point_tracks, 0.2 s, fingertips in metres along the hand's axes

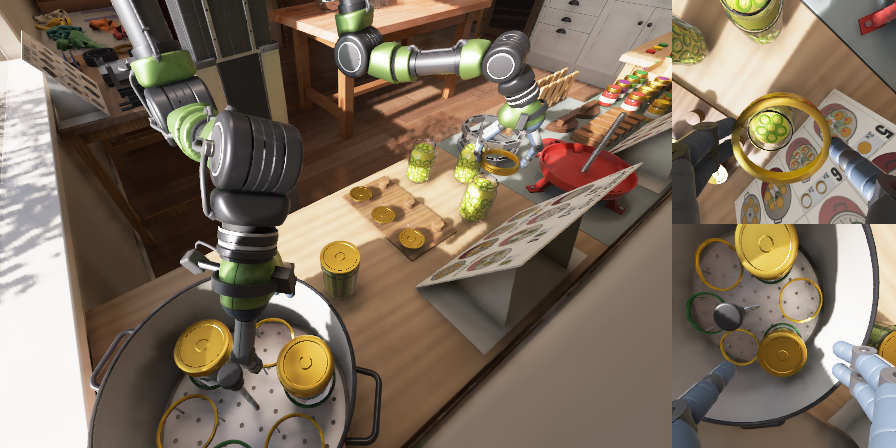R -91 135 422, 1 68 74, 20 -72 66, 92, tips 0 -55 145, 12 54 147, -12 54 147. L 409 -161 759, 2 68 73, 93 26 -27, 83, tips 0 49 145, 12 -51 147, -12 -52 146. Base. Camera 641, -2 -68 -73
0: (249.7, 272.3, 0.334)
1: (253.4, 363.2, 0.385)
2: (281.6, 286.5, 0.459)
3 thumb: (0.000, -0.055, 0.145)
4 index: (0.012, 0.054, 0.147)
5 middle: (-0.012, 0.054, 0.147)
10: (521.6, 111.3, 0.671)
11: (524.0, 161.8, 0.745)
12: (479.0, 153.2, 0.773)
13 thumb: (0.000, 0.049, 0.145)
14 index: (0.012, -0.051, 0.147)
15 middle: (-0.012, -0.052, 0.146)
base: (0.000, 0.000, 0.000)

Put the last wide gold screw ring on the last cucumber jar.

0: (249.7, 272.3, 0.334)
1: (253.6, 363.2, 0.385)
2: (281.8, 286.4, 0.459)
10: (499.6, 116.2, 0.636)
11: (500.2, 169.8, 0.708)
12: (461.5, 158.7, 0.739)
13 thumb: (0.000, 0.016, 0.139)
14 index: (0.012, -0.024, 0.144)
15 middle: (-0.012, -0.022, 0.143)
